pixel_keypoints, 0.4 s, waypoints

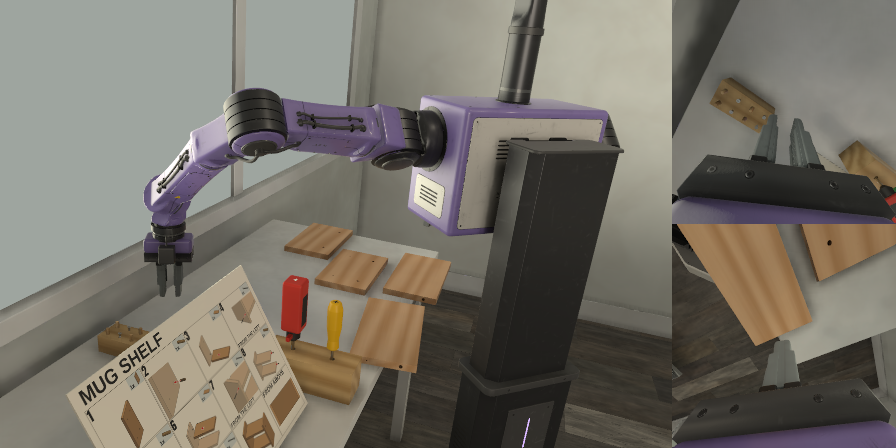R 285 -7 1716, -8 94 34, -83 -25 50, 0. L -356 140 1190, -7 94 34, 99 2 16, 21. Base. Camera 1458, 7 -94 -34

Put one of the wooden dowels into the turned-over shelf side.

R596440500594497499586493501 L300554487313630489293631487
